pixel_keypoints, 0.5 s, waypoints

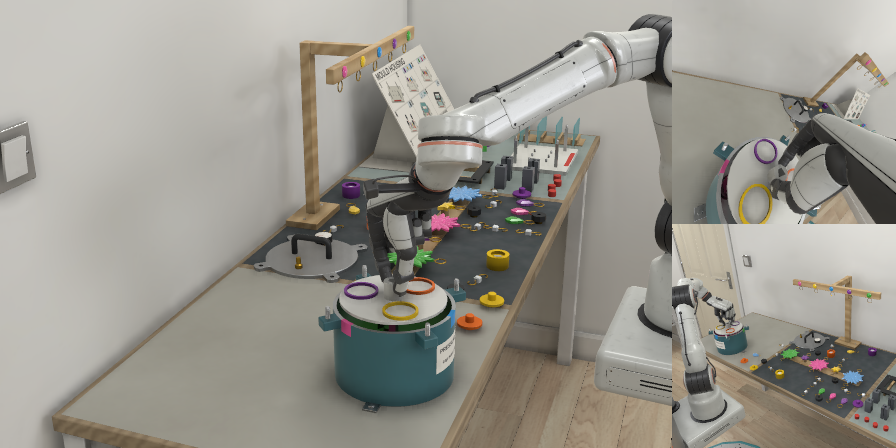R 91 86 1428, 3 93 37, -38 -34 86, 11, tips 21 44 176, 23 89 177, 9 63 89, -14 60 80, -31 60 72. Base. Camera 790, -3 -93 -37

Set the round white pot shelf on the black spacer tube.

R557508509559615512554607506t502521494i502479493m500500501r500500500l501500500 B500500500
